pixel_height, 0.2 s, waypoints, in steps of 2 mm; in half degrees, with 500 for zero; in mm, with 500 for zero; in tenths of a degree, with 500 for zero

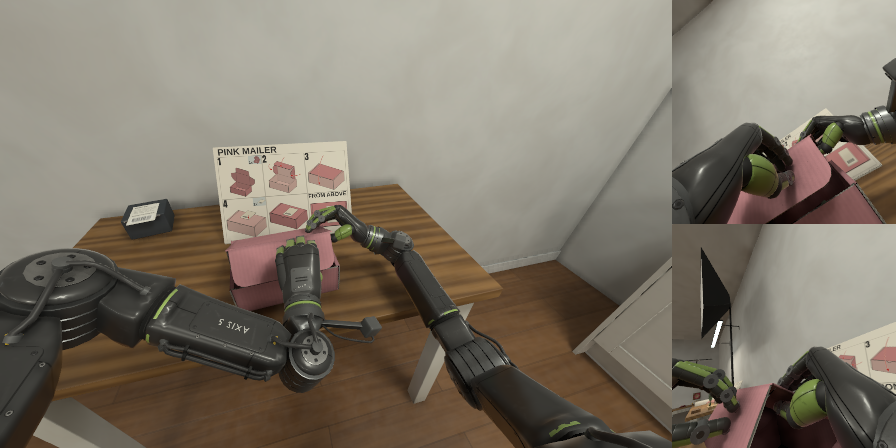R -61 352 474, -95 16 -28, -30 -74 60, 3, tips 10 29 124, 21 46 123, 5 49 124, -12 52 121, -28 53 110. L -60 359 394, -12 49 86, 9 87 -48, 5, tips 14 -36 124, 21 -56 125, 4 -56 126, -12 -57 122, -27 -59 109. Base. Camera 1336, 0 58 82, 100 0 0

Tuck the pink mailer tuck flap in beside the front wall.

R309229492498500500497t511538484i499491496m500492496r500497499l502496499 L306254482513499503505t500505502i500501501m500499500r500500500l500500500 B500500500
